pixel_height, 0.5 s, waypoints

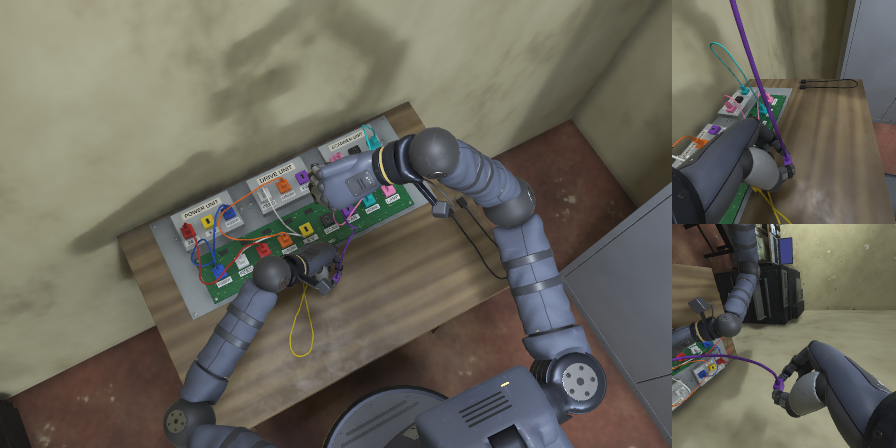R 0 979 442, -48 71 52, -73 0 -68, 5, tips 15 32 124, 16 58 125, 6 45 62, -10 43 56, -22 42 51. L 35 1368 389, 34 91 -21, -45 -4 -89, 3, tips 15 -34 124, 16 -59 125, 6 -44 67, -10 -40 58, -21 -40 53. Base. Camera 1489, 2 94 35, 100 -3 0

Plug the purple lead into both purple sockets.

R317174484478511494495t502516495i502485494m500500500r500500500l500500500 L331273123506491499497t505466483i507533481m500499497r500499499l500498498 B500500500
